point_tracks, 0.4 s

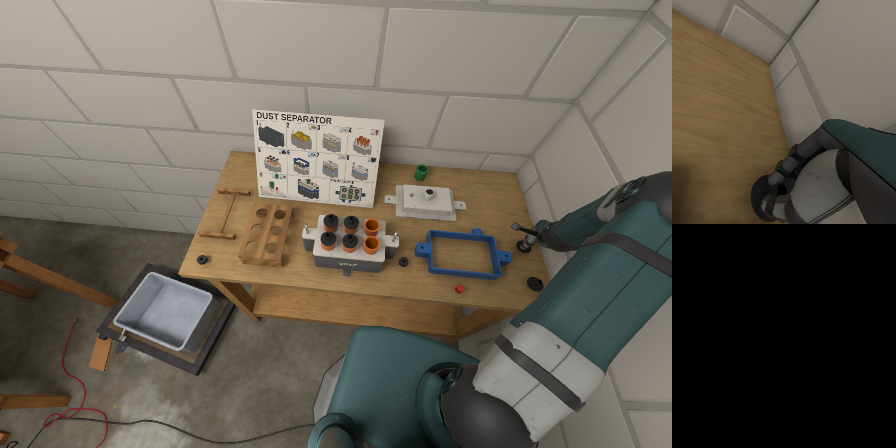R 612 60 891, 0 52 85, 70 -61 37, 10, tips 15 29 124, 21 54 126, 4 55 125. Base. Head 21 58. Camera 826, 0 -53 -85
0: (550.5, 221.9, 0.789)
1: (523.7, 244.6, 0.885)
2: (528.0, 238.7, 0.897)
3: (0.015, 0.029, 0.124)
4: (0.021, 0.054, 0.126)
5: (0.004, 0.055, 0.125)
base: (0.000, 0.000, 0.000)
head: (0.360, 1.017)

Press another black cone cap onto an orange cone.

0: (551.9, 220.7, 0.783)
1: (525.6, 242.8, 0.882)
2: (528.4, 238.8, 0.889)
3: (0.016, 0.040, 0.122)
4: (0.021, 0.046, 0.122)
5: (0.004, 0.051, 0.124)
